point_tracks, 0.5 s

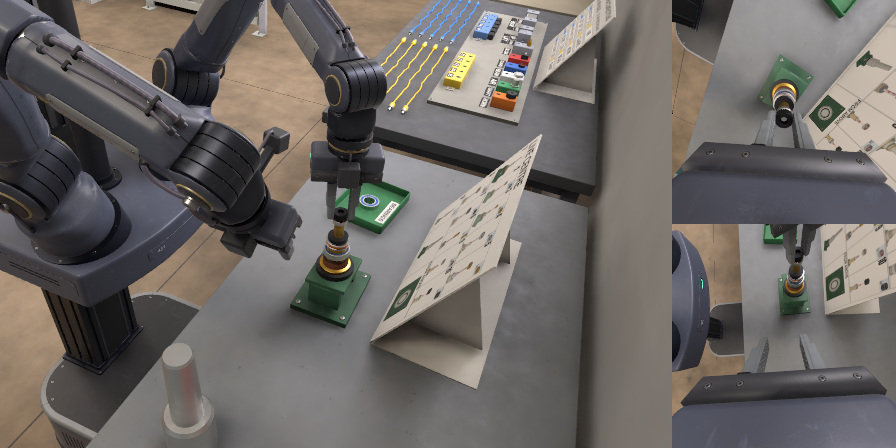R -92 28 727, 12 38 92, 92 30 -24, 44. L 8 -22 885, -9 77 63, 99 2 11, 24. Base. Camera 747, 8 -77 -64
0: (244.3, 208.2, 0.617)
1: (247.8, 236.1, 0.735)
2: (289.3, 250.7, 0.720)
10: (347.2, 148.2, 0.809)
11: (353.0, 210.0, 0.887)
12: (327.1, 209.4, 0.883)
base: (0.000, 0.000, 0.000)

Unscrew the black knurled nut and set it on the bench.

0: (244.2, 208.2, 0.617)
1: (247.7, 236.1, 0.735)
2: (289.2, 250.7, 0.720)
10: (346.8, 147.6, 0.809)
11: (342.4, 206.0, 0.893)
12: (337.8, 212.5, 0.878)
